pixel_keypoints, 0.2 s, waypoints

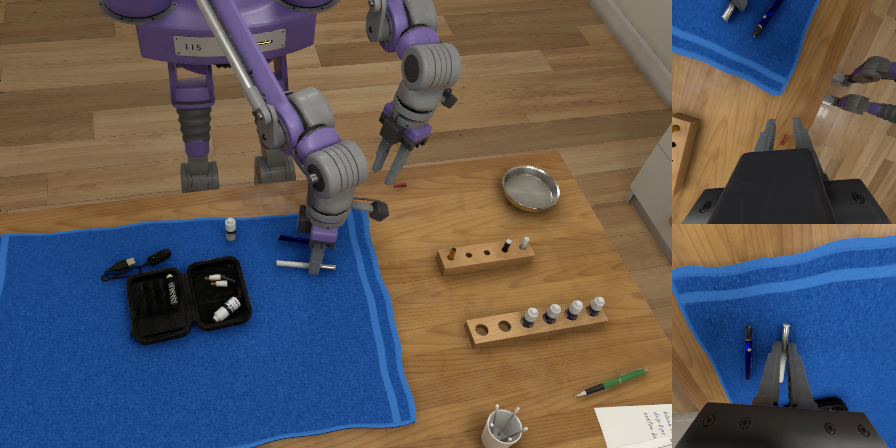R -36 67 1124, -15 61 78, -4 79 -62, 8. L 87 -94 1188, -24 61 75, -62 -69 36, 24. Camera 946, 8 -61 -79

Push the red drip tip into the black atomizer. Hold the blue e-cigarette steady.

R488493500478543503477571497 L570351519549410522560435517
